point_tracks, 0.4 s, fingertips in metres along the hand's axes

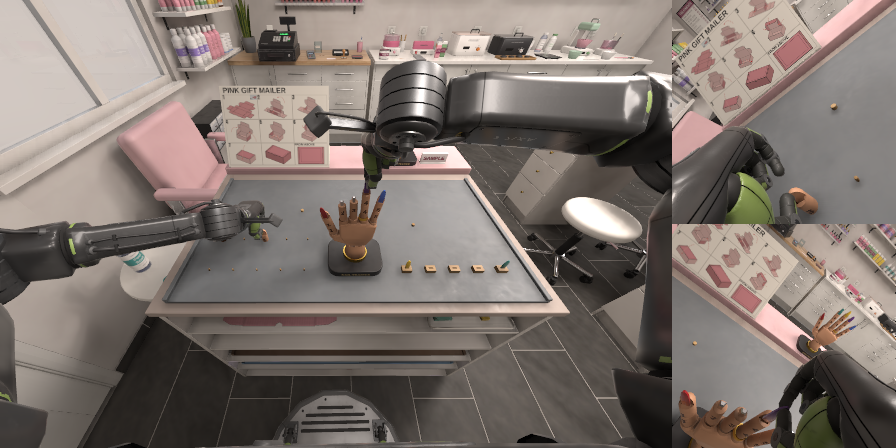R 67 -87 454, 1 61 79, 2 -79 61, 0, tips 17 38 106, 19 52 108, 7 45 63, -10 43 56, -22 42 51. L -220 12 664, -1 54 84, 4 84 -53, 10, tips 18 -29 107, 18 -65 108, 6 -43 74, -10 -40 66, -22 -39 60. Base. Head -1 46. Camera 542, 0 -70 -72
0: (376.1, 123.2, 0.359)
1: (368.3, 183.7, 0.448)
2: (367.7, 177.0, 0.460)
3 thumb: (0.017, 0.038, 0.106)
4 index: (0.019, 0.052, 0.108)
5 middle: (0.007, 0.045, 0.063)
6 ring: (-0.010, 0.043, 0.056)
7 little: (-0.022, 0.042, 0.051)
10: (247.7, 202.3, 0.563)
11: (259.9, 231.5, 0.656)
12: (261.3, 222.8, 0.672)
13 thumb: (0.018, -0.029, 0.107)
14 index: (0.018, -0.065, 0.108)
15 middle: (0.006, -0.043, 0.074)
16 ring: (-0.010, -0.040, 0.066)
17 little: (-0.022, -0.039, 0.060)
base: (0.000, 0.000, 0.000)
head: (-0.016, 0.799)

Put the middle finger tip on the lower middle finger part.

0: (375.8, 128.3, 0.365)
1: (368.1, 187.0, 0.454)
2: (367.5, 180.2, 0.466)
3 thumb: (0.020, 0.054, 0.096)
4 index: (0.024, 0.034, 0.092)
7 little: (-0.021, 0.042, 0.051)
10: (250.3, 208.8, 0.579)
11: (262.2, 234.9, 0.675)
12: (263.2, 228.8, 0.687)
13 thumb: (0.018, -0.033, 0.107)
14 index: (0.018, -0.056, 0.108)
15 middle: (0.006, -0.044, 0.074)
17 little: (-0.021, -0.039, 0.059)
head: (-0.019, 0.799)
